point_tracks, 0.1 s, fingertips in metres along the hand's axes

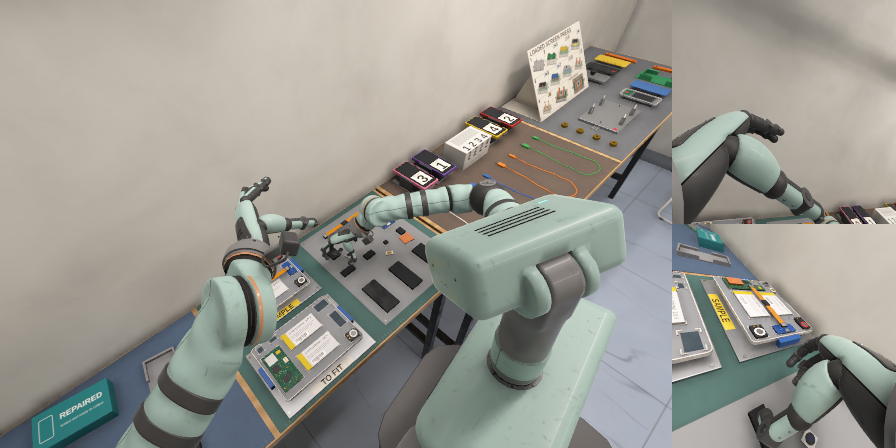R 7 111 1104, -3 90 44, -95 -16 26, 38, tips 12 4 97, 13 75 97, 5 36 62. L -73 -31 553, 57 -33 76, 74 60 -30, 81, tips 13 10 103, 18 -89 104, 3 -89 105. Base. Camera 942, -7 -68 -73
0: (339.0, 224.3, 1.052)
1: (346.8, 262.3, 1.097)
2: (328.1, 258.6, 1.112)
3 thumb: (0.012, 0.004, 0.097)
4 index: (0.013, 0.075, 0.097)
5 middle: (0.005, 0.036, 0.062)
10: (221.8, 229.3, 0.463)
11: (310.5, 222.1, 0.538)
12: (263.0, 182.8, 0.568)
13 thumb: (0.013, 0.010, 0.103)
14 index: (0.018, -0.089, 0.104)
15 middle: (0.003, -0.089, 0.105)
base: (0.000, 0.000, 0.000)

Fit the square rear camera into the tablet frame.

0: (348.6, 215.7, 1.085)
1: (352.8, 253.6, 1.129)
2: (335.5, 248.0, 1.148)
3 thumb: (0.013, 0.005, 0.097)
10: (221.8, 229.3, 0.463)
11: (310.4, 222.1, 0.538)
12: (262.9, 182.9, 0.568)
